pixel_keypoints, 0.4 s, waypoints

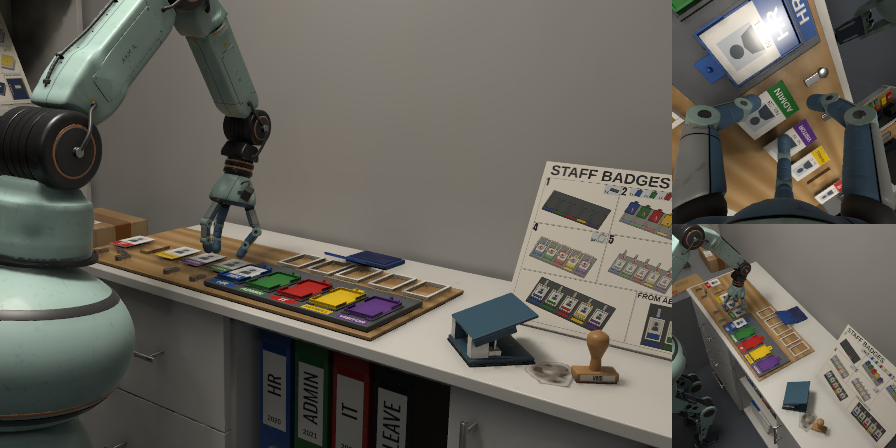R -229 48 1602, -20 98 -2, -98 -19 10, 60, tips 0 -38 146, 32 19 146, -33 19 147. Base. Camera 477, 2 -97 -23

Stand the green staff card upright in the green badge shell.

R399464502407557502367544503t500500500i500500500m500500500 B500500500
